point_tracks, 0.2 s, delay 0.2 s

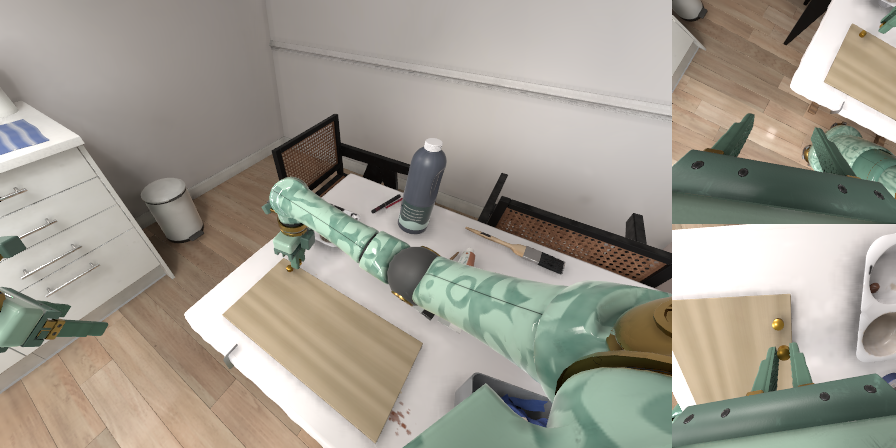R -98 94 704, -2 72 69, 42 -62 66, 17. L -429 158 452, 14 38 91, 94 25 -25, 80. Base. Head -29 44. Camera 1365, 0 -72 -69
0: (293.3, 226.4, 0.620)
1: (293.4, 264.5, 0.691)
2: (300.7, 254.4, 0.716)
10: (-19.8, 312.0, 0.342)
11: (98.0, 328.7, 0.439)
12: (55.9, 308.4, 0.464)
base: (0.000, 0.000, 0.000)
head: (-0.498, 0.764)

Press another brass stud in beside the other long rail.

0: (325.8, 228.3, 0.581)
1: (322.3, 266.3, 0.657)
2: (326.8, 260.9, 0.670)
10: (-19.8, 312.1, 0.342)
11: (98.0, 328.7, 0.439)
12: (55.9, 308.5, 0.464)
